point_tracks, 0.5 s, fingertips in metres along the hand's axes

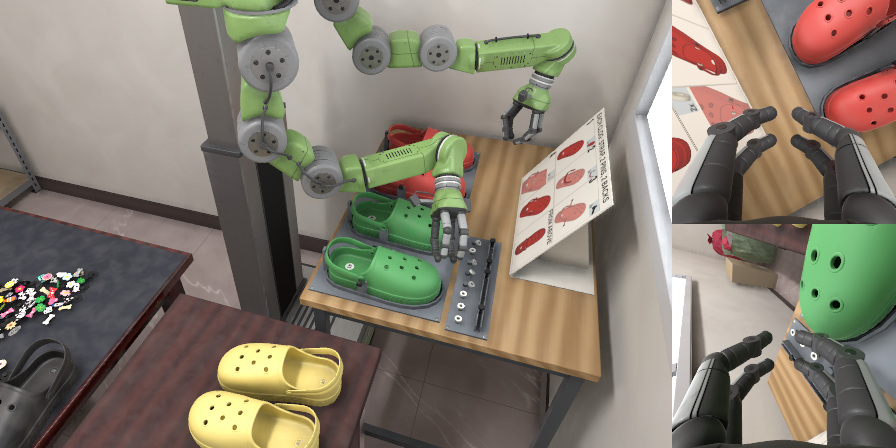R 253 69 1106, -4 97 -25, -11 24 96, 24, tips 18 -20 147, 18 20 147, -18 20 147, -18 -20 147. L 505 -245 1393, -26 84 48, -67 -52 53, 16, tips 18 16 147, 18 -16 146, -18 -16 147, -18 16 147. Base. Camera 898, -3 -75 -66
0: (446.9, 202.7, 1.136)
1: (451.0, 252.0, 1.084)
2: (444.5, 255.6, 1.127)
3 thumb: (0.018, -0.020, 0.147)
4 index: (0.018, 0.020, 0.147)
5 middle: (-0.018, 0.020, 0.147)
6 ring: (-0.018, -0.020, 0.147)
10: (533.0, 95.6, 1.335)
11: (508.2, 133.7, 1.402)
12: (519.1, 139.0, 1.383)
13 thumb: (0.018, 0.016, 0.147)
14 index: (0.018, -0.016, 0.146)
15 middle: (-0.018, -0.016, 0.147)
16 ring: (-0.018, 0.016, 0.147)
base: (0.000, 0.000, 0.000)

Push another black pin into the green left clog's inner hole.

0: (459.5, 218.8, 1.129)
1: (473.0, 266.8, 1.067)
2: (455.8, 271.1, 1.098)
6 ring: (-0.018, -0.020, 0.146)
10: (533.0, 95.6, 1.335)
11: (508.1, 133.7, 1.402)
12: (519.0, 139.0, 1.383)
14 index: (0.018, -0.016, 0.147)
